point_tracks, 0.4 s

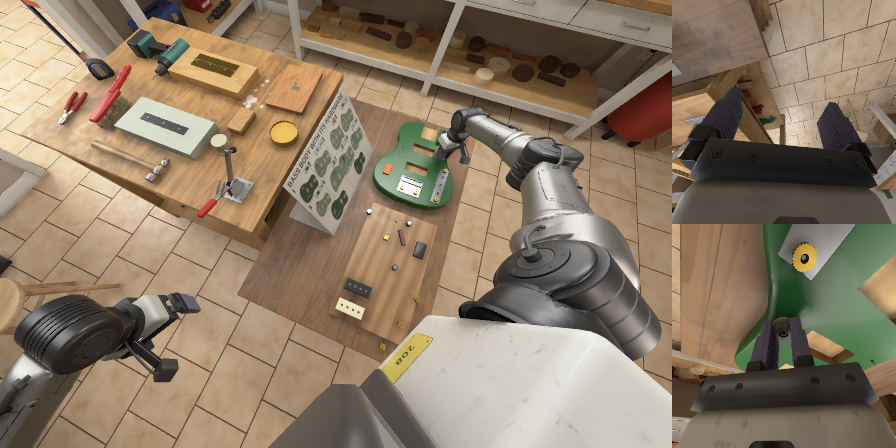R 432 -281 901, 0 35 94, -94 32 -12, 18. L -338 199 453, 0 34 94, -75 62 -23, 94. Base. Camera 808, 0 -34 -94
0: (457.8, 131.3, 0.788)
1: (446.5, 151.8, 0.903)
2: (438.2, 154.5, 0.898)
10: (112.0, 327.0, 0.340)
11: (140.7, 342.3, 0.440)
12: (192.8, 301.8, 0.465)
base: (0.000, 0.000, 0.000)

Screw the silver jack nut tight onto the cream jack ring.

0: (458.0, 131.4, 0.788)
1: (445.0, 153.3, 0.901)
2: (440.0, 153.1, 0.901)
10: (112.1, 327.1, 0.340)
11: (140.8, 342.4, 0.440)
12: (192.9, 301.9, 0.465)
